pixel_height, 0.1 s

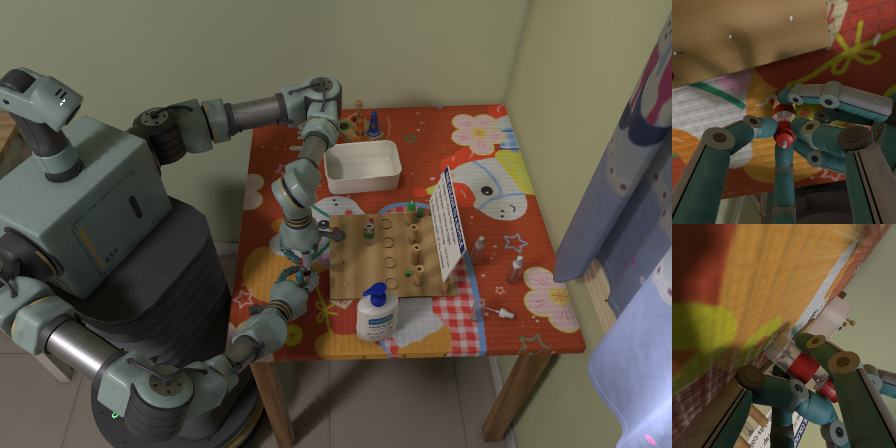R -109 1079 726, 28 43 86, 11 -90 41, 30, tips 0 29 103, 20 9 153, -17 7 152. L -106 1027 738, 0 100 0, 29 0 -96, 14, tips 0 16 146, 13 -8 147, -13 -7 146. Base. Camera 1102, -2 77 64, 100 3 0

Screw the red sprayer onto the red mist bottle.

R304277020499500500485t500500499i481493493m517496493 L303260072500564500486t500489494i486510491m516507491 B500500500
